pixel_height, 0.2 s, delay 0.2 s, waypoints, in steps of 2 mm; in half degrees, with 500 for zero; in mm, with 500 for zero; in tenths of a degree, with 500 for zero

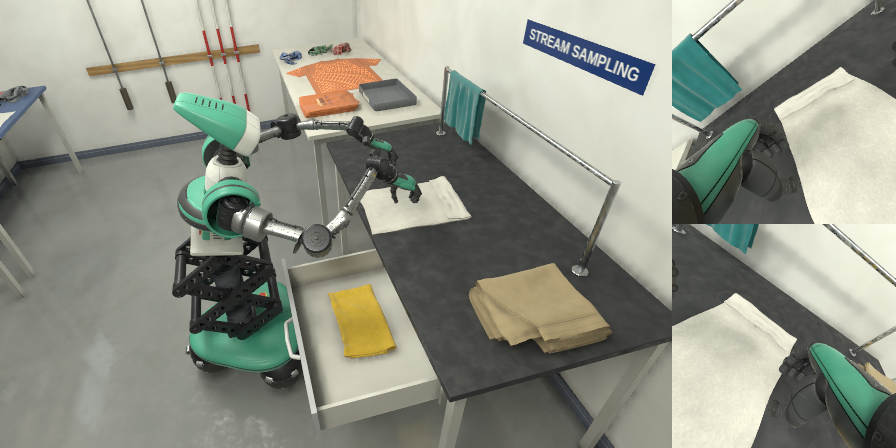R 191 900 1267, 2 99 11, 97 -5 24, 43, tips 15 18 124, 21 76 125, 4 76 126, -12 77 121, -28 78 109. L 142 901 1500, 6 99 -9, -98 4 -19, 43, tips 15 -18 125, 21 -76 125, 4 -76 125, -12 -76 122, -28 -79 109. Base. Camera 1830, -4 62 78, 100 7 0

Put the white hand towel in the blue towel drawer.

R408208434501499499501t500499500i500500500m500501500r500500500l500500500 L391178434500498499501t500501500i500500500m500500500r500500500l500500500 B499500500
